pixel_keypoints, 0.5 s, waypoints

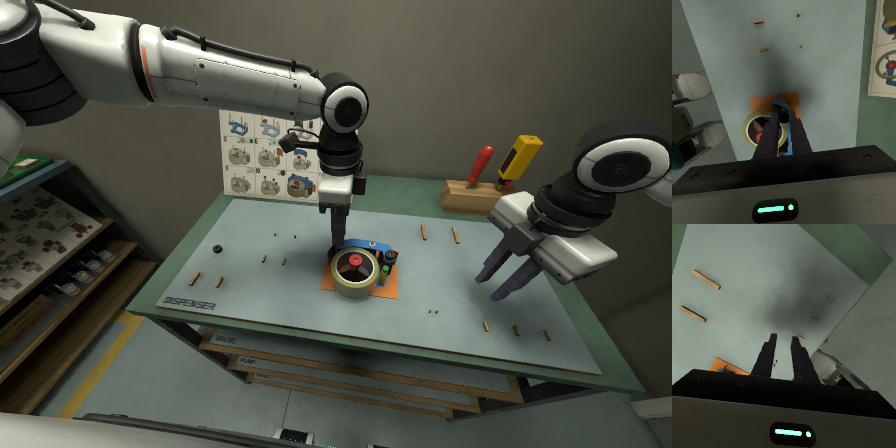R 286 113 411, 0 71 71, 29 68 -68, 27. L 6 23 478, 0 70 71, 15 -70 69, 18. Base. Head 8 45. Camera 465, 0 -70 -71

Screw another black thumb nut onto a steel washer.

L501455520502512510500528523 B500500500
